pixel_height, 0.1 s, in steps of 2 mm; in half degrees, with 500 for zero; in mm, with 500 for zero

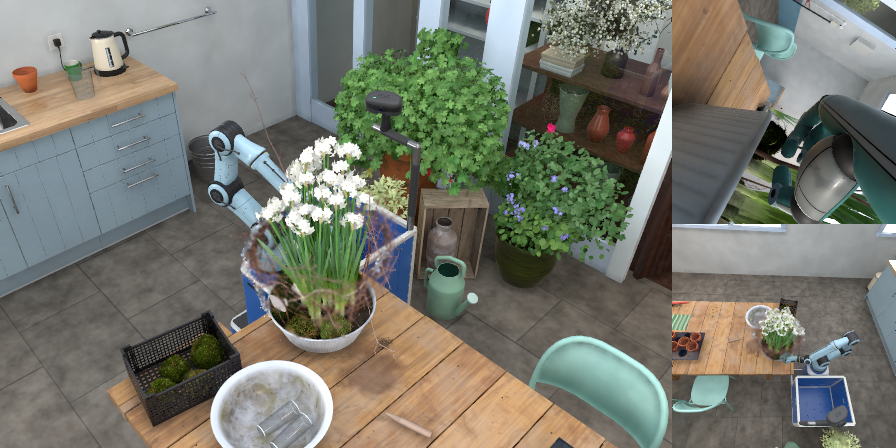R 15 1422 1611, -7 14 -99, 100 1 -7, 3, tips 21 41 128, 22 72 130, 8 51 88, -12 49 77, -26 47 71. Camera 2360, 0 61 79, 100 0 0

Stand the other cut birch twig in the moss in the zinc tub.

R341261481500500500501t500500500i500500500m500500500r500499501l500500500
